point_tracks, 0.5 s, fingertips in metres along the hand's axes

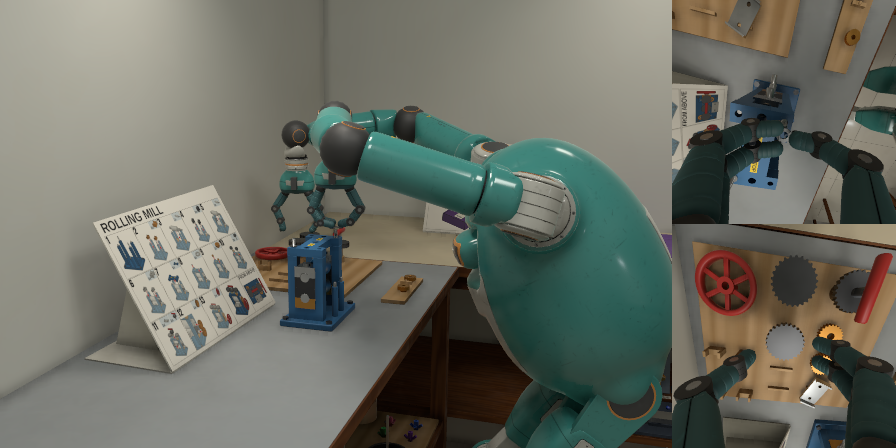R -98 5 2066, 1 98 22, 99 2 -15, 62, tips 0 -40 145, 12 39 146, -12 39 146. L -1 8 1724, 1 97 23, 98 3 -17, 5, tips 0 13 130, 12 -9 130, -12 -8 130. Base. Camera 1369, -1 -98 -22
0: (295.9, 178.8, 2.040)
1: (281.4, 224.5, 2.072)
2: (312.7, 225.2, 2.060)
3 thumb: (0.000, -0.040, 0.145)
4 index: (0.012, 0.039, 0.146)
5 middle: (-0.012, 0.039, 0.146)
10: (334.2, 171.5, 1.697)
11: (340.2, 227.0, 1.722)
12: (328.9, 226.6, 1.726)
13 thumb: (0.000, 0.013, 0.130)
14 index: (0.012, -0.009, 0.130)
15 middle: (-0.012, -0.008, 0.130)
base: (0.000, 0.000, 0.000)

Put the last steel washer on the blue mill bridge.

0: (296.0, 178.8, 2.041)
1: (281.4, 224.5, 2.072)
2: (312.8, 225.2, 2.060)
10: (335.2, 174.2, 1.703)
11: (339.8, 229.5, 1.727)
12: (330.7, 229.2, 1.731)
13 thumb: (0.000, 0.010, 0.127)
14 index: (0.012, -0.005, 0.129)
15 middle: (-0.012, -0.006, 0.129)
